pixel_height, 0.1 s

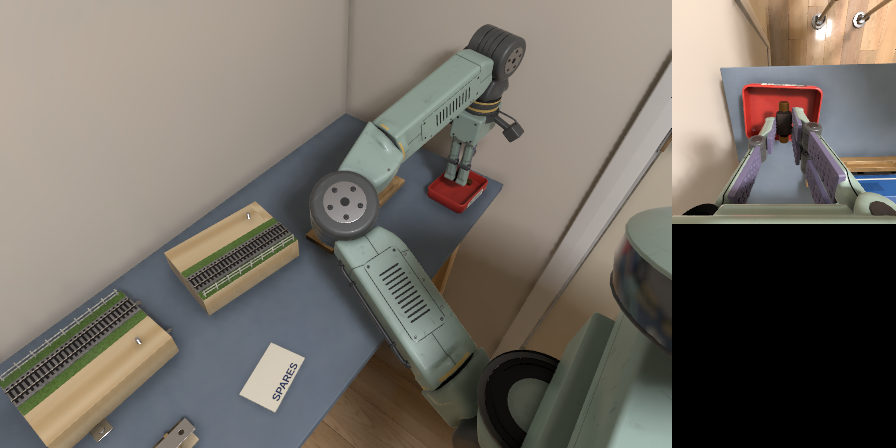R 256 574 673, 0 100 0, -64 0 -77, 19. Base. Camera 636, 1 74 67, 100 -1 0

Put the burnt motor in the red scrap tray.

R460169063500502499495 B500500500
